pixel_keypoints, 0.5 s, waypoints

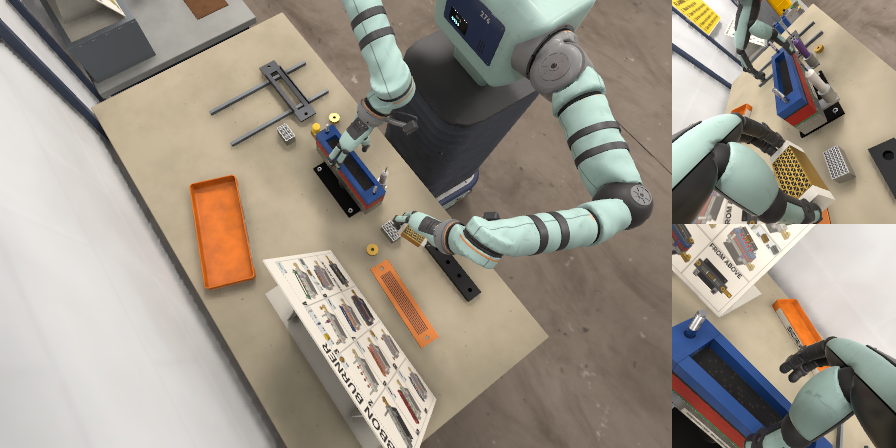R 35 -156 891, -2 32 95, -82 53 -20, 66, tips 12 0 104, 18 79 105, 3 78 105. L 172 20 830, -3 31 95, 81 56 -16, 59, tips 13 -5 105, 17 -76 106, 4 -76 106. Base. Camera 940, 2 -32 -95

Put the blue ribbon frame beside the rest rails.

R517357500529385500499413500t500500500i500500500m500500500 L595533605594562594570543588t501482499i500512500m500507499 B500500500
